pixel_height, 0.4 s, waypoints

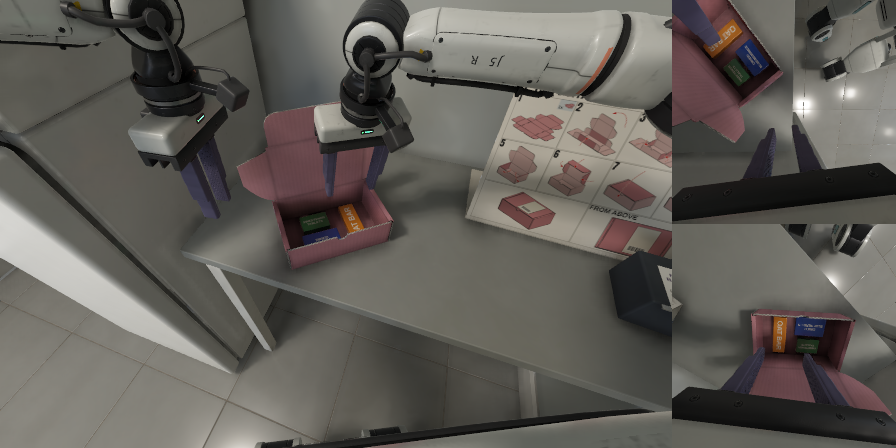R 27 353 388, -6 98 19, -97 -1 -25, 70. L -198 330 320, -5 100 -2, -18 -2 -98, 30. Base. Head -6 50. Camera 491, 0 77 64, 100 0 0

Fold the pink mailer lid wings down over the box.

R382158186494573513493 L218197170501496500512 B500500500 E500500
